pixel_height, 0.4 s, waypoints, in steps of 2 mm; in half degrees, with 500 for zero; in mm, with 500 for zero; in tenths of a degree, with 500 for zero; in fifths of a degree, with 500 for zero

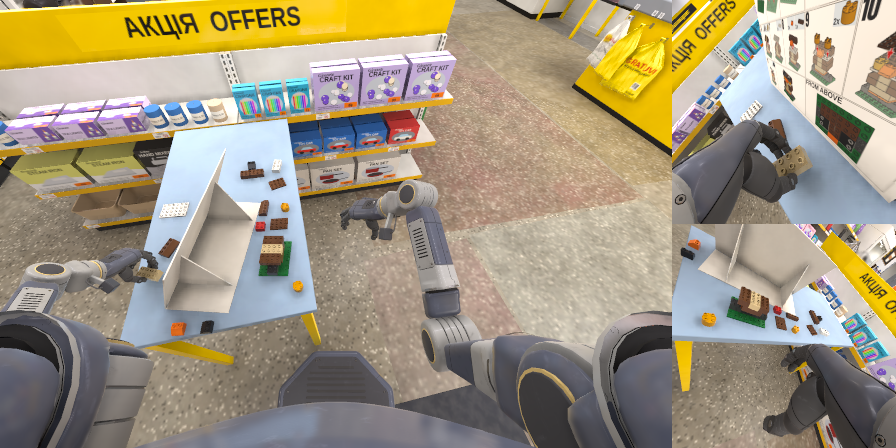R 72 619 393, 0 100 0, -88 -1 47, 76, tips 15 1 124, 24 92 125, 6 92 125, -10 40 66, -21 39 59. L -579 705 294, 0 100 1, -20 1 -98, 25, tips 15 -26 124, 24 -67 125, 6 -67 125, -9 -40 63, -21 -39 56. Base. Head 0 56. Camera 1513, 0 83 56, 100 0 0

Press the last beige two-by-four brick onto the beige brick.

R380244448499530500499t500499500i500501500m500501500r500500499l500500500 L145271407500500500486t504466486i497518494m499518493r499500496l500499497 B500500500
